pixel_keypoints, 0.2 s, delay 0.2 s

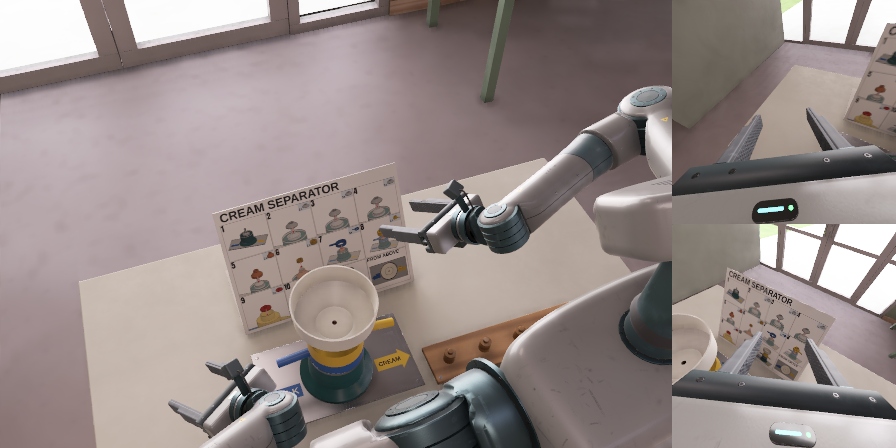R 131 -11 1326, -58 -7 81, 69 -57 45, 80. L -251 291 1187, -65 -1 76, 60 -63 50, 82. Camera 2130, -2 -63 -77

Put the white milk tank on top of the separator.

done
